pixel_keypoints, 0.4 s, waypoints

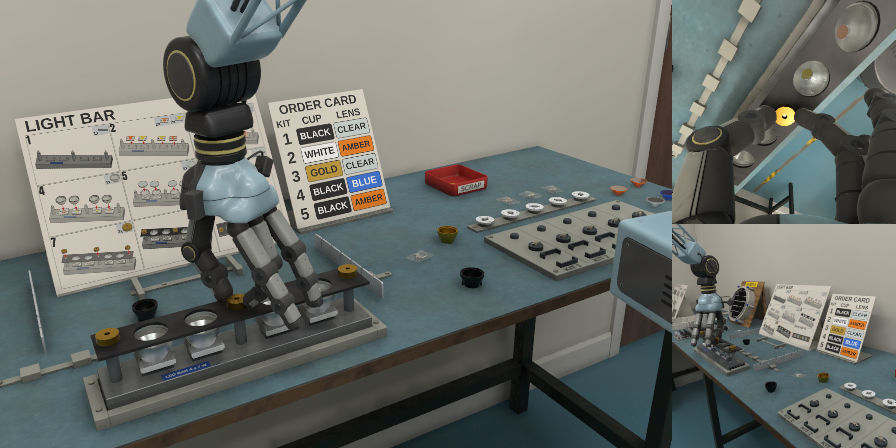R -128 83 843, 4 92 39, 88 15 -44, 20, tips 0 -21 175, 30 96 176, 0 22 178, -30 105 173. Base. Camera 1308, -4 -92 -39

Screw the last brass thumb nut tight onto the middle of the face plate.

R390469500383592503416604497t500490500i500507496m500507500r500506496 B500500500
